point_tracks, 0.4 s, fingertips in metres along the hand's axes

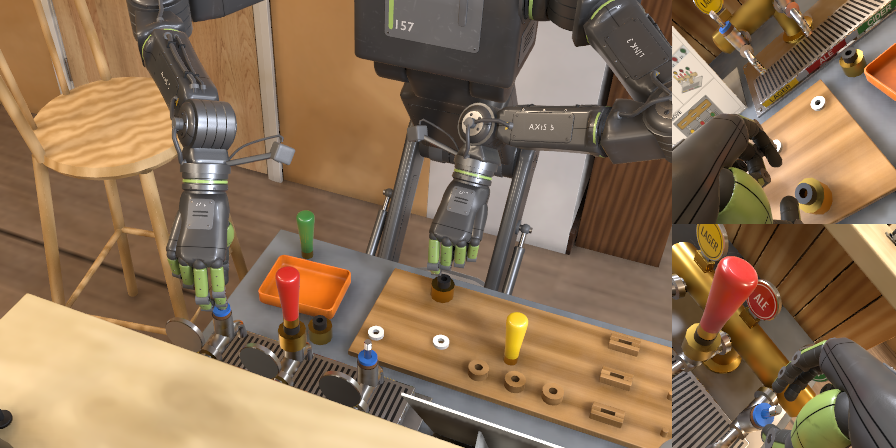R -159 88 1131, 2 76 65, -9 65 -76, 30, tips 15 24 124, 23 70 125, 6 69 125, -10 40 66, -21 39 60. L 170 61 1310, 2 75 66, 41 -60 68, 18, tips 17 -24 107, 17 -70 107, 6 -44 75, -10 -40 66, -22 -39 59. Base. Camera 985, -2 -76 -65
0: (207.6, 220.5, 1.053)
1: (221.8, 275.1, 1.150)
2: (214.6, 301.3, 1.112)
3 thumb: (0.015, 0.024, 0.124)
4 index: (0.023, 0.070, 0.125)
5 middle: (0.006, 0.069, 0.125)
6 ring: (-0.010, 0.040, 0.066)
7 little: (-0.021, 0.039, 0.060)
10: (448.8, 203.0, 1.231)
11: (447.1, 254.3, 1.323)
12: (439.3, 269.5, 1.297)
13 thumb: (0.017, -0.024, 0.107)
14 index: (0.017, -0.070, 0.107)
15 middle: (0.006, -0.044, 0.075)
16 ring: (-0.010, -0.040, 0.066)
17 little: (-0.022, -0.039, 0.059)
base: (0.000, 0.000, 0.000)

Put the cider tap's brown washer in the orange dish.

0: (210.5, 238.5, 1.073)
1: (223.7, 292.8, 1.167)
2: (217.9, 314.8, 1.135)
3 thumb: (0.015, 0.028, 0.124)
4 index: (0.023, 0.067, 0.125)
5 middle: (0.006, 0.067, 0.125)
7 little: (-0.021, 0.040, 0.059)
10: (448.8, 203.0, 1.231)
11: (447.1, 254.2, 1.323)
12: (439.2, 269.6, 1.297)
17 little: (-0.021, -0.039, 0.059)
